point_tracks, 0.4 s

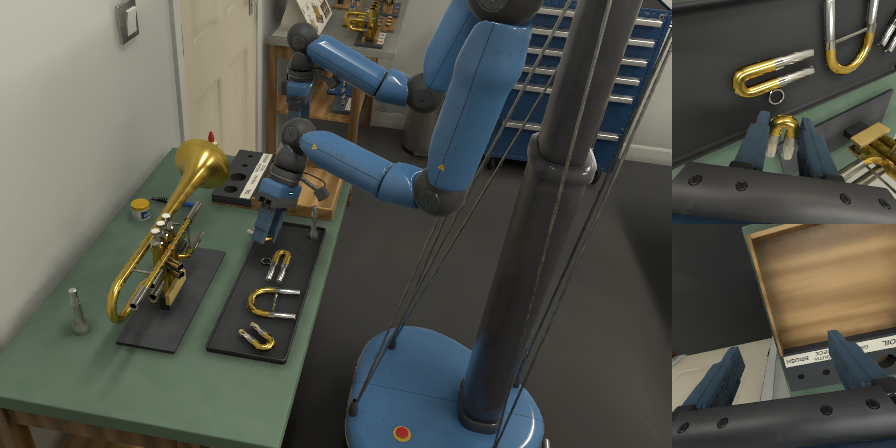R -95 -262 1549, -7 82 57, -20 55 -81, 94. L -152 25 1264, -34 92 20, -41 5 -91, 33. Base. Camera 826, 7 -82 -57
0: (300.1, 78.5, 1.481)
1: (303.7, 113.6, 1.596)
2: (292.8, 131.8, 1.503)
10: (281.9, 182.2, 1.240)
11: (257.1, 235.7, 1.240)
12: (270.1, 234.1, 1.288)
base: (0.000, 0.000, 0.000)

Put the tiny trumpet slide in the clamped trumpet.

0: (300.0, 78.5, 1.481)
1: (303.6, 113.7, 1.596)
2: (292.7, 131.9, 1.503)
10: (276.7, 203.4, 1.215)
11: (243.0, 251.0, 1.178)
12: (246.5, 254.4, 1.196)
